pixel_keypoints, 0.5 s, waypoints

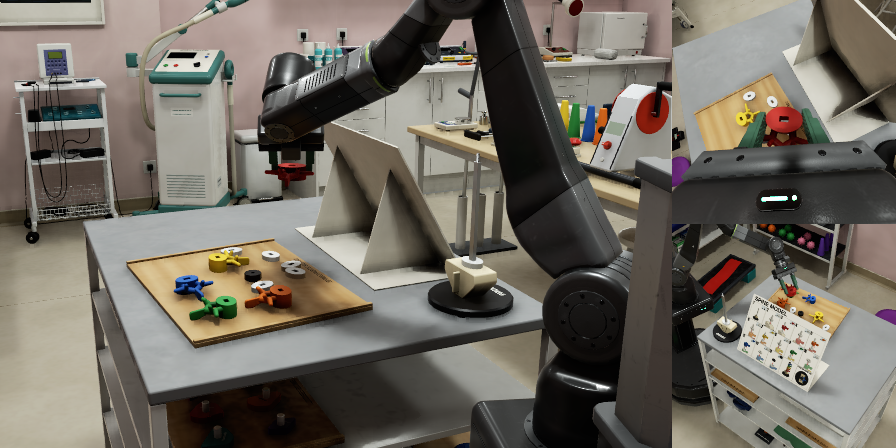R -80 -107 1401, -3 51 86, 100 -1 5, 50. Base. Camera 528, 0 -96 -29

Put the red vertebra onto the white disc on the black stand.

R523279453528347461560352438
